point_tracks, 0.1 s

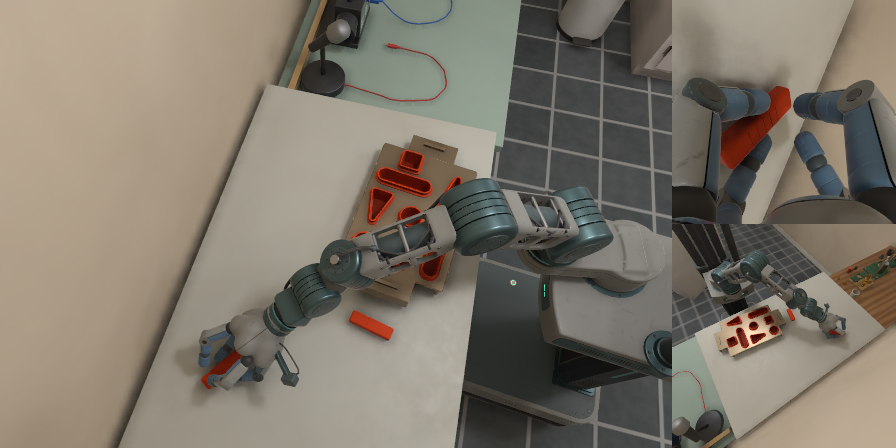R -221 270 883, -72 61 34, -70 -63 -35, 38, tips 0 -30 157, 25 0 156, 0 27 156, -30 0 157. Base. Camera 961, 1 -42 -91
0: (259.4, 333.5, 0.842)
1: (229.1, 375.2, 0.893)
2: (204.7, 359.0, 0.873)
3: (0.000, -0.030, 0.157)
4: (0.025, 0.000, 0.156)
5: (0.000, 0.027, 0.156)
6: (-0.030, 0.000, 0.157)
base: (0.000, 0.000, 0.000)

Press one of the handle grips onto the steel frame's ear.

0: (260.0, 329.1, 0.819)
1: (227.5, 371.0, 0.870)
2: (204.3, 355.1, 0.851)
3: (0.000, -0.027, 0.156)
4: (0.024, 0.000, 0.155)
5: (0.000, 0.027, 0.155)
6: (-0.024, 0.000, 0.155)
